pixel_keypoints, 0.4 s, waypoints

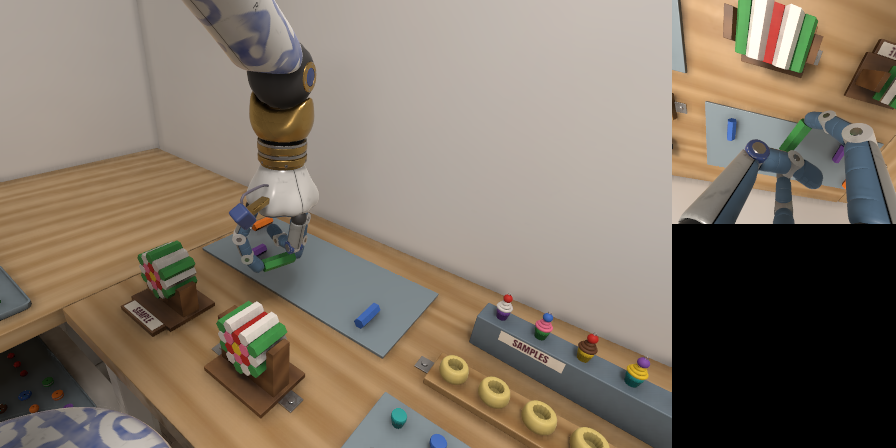R -74 53 548, -6 87 49, -61 -42 67, 51, tips 0 29 102, 30 18 147, -32 17 148. Base. Camera 1252, 7 -87 -48

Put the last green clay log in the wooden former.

R424465308444616339413586316t500500500i493499499m507499499 B500500500
